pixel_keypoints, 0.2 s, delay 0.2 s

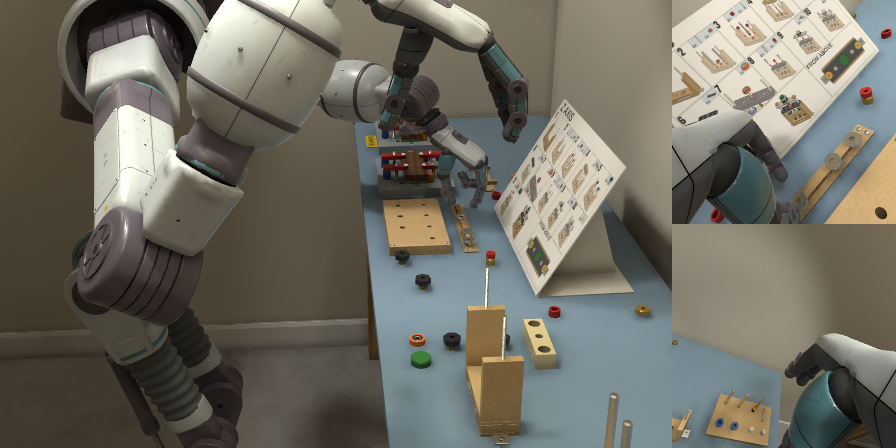R 131 -122 1063, 5 90 43, 97 6 -24, 119, tips 21 -14 152, 30 130 154, 6 130 155. L 287 -56 2079, 3 91 42, -95 -11 29, 16, tips 21 -33 153, 23 -84 154, 9 -54 93. Base. Camera 1696, -3 -91 -42

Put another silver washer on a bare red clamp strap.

R612189500t500500500i500500500m500500500 L625404505615476505634480504t500500500i500500500m500500500 B500500500
